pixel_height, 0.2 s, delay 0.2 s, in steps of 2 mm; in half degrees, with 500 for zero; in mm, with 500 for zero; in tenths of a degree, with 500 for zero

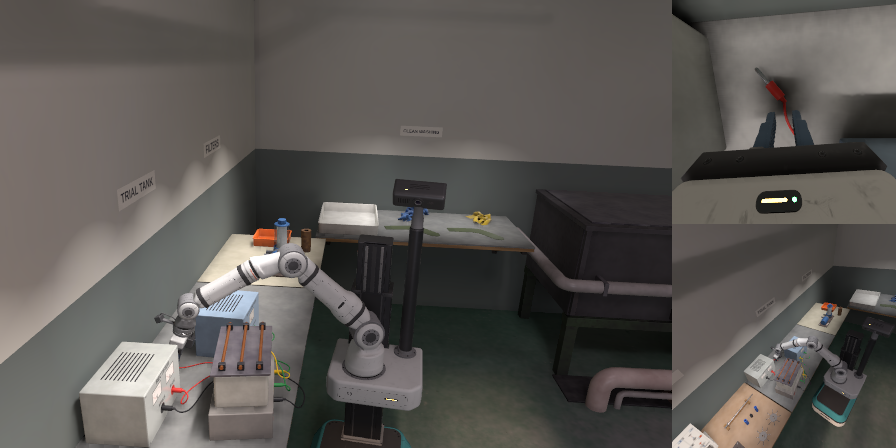R -516 1014 1499, -26 97 0, 2 0 100, 23. Base. Camera 1048, 1 31 95, 100 -4 0

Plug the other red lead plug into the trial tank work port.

R167357026501462497504 B500500500
